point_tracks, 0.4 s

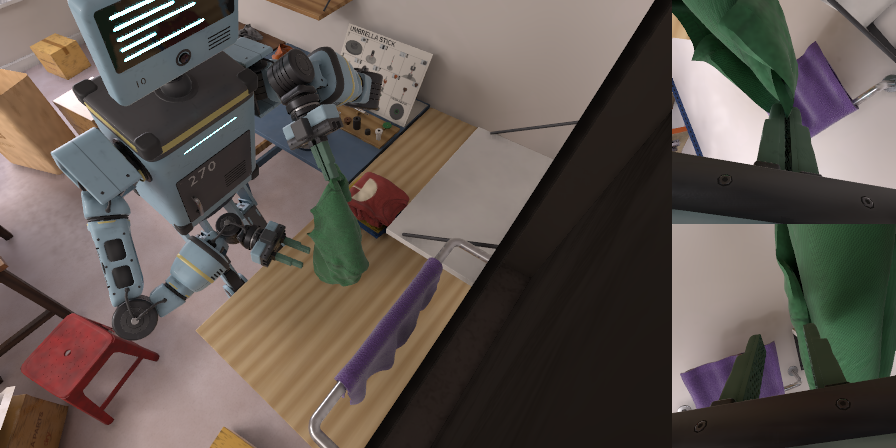R -89 86 972, 93 35 -13, 36 -76 53, 36. L -11 -102 746, 37 93 9, 76 -25 -61, 2. Base. Camera 1854, -4 -58 -81
0: (259.9, 239.4, 0.988)
1: (296.7, 264.5, 0.957)
2: (305.6, 247.2, 0.987)
10: (306.9, 115.4, 0.735)
11: (333.5, 170.3, 0.739)
12: (325.3, 174.0, 0.752)
base: (0.000, 0.000, 0.000)

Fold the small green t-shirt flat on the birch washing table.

0: (260.0, 239.4, 0.988)
1: (296.7, 264.6, 0.958)
2: (305.6, 247.3, 0.987)
10: (306.4, 115.4, 0.735)
11: (332.6, 170.5, 0.739)
12: (325.2, 173.8, 0.751)
